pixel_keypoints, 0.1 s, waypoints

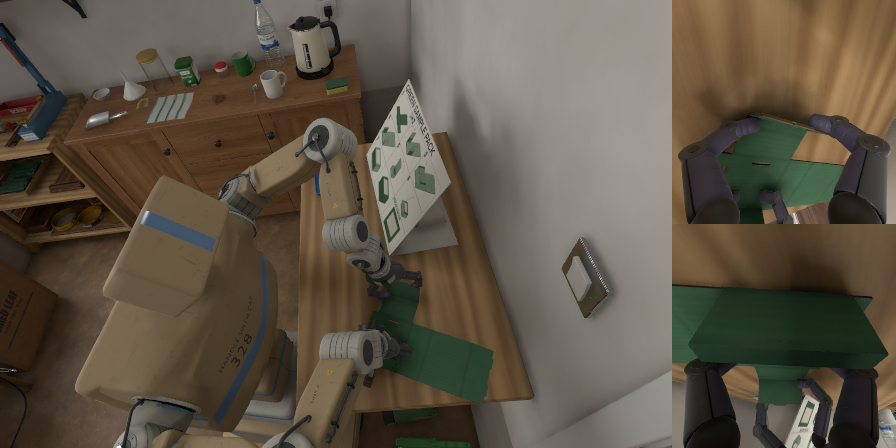R 125 285 929, 31 22 93, -91 -21 35, 28, tips 0 -24 128, 0 21 128. L 168 176 987, 46 51 72, 88 -36 -31, 52, tips 0 35 134, 0 -34 131. Base. Camera 922, -16 -59 -79

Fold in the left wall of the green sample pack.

R540679507560679505539669507t500498503i500503503 L541574507576599492554607502t500500499i500502507 B500500500
